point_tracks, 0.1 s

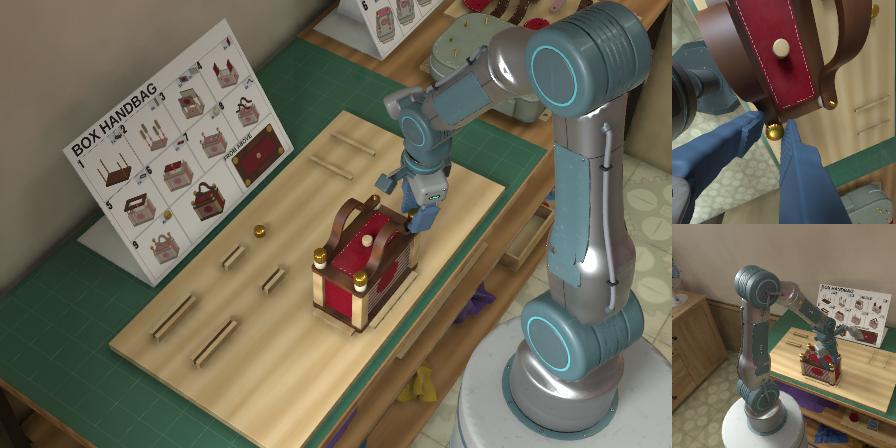R 129 -26 1645, -5 52 85, -29 -83 48, 25. Camera 1404, 0 -65 -76
0: (420.3, 167.3, 1.543)
1: (415.7, 218.6, 1.634)
2: (406.9, 196.6, 1.656)

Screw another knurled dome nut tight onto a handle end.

0: (420.9, 165.4, 1.541)
1: (416.7, 216.8, 1.633)
2: (403.6, 196.2, 1.653)
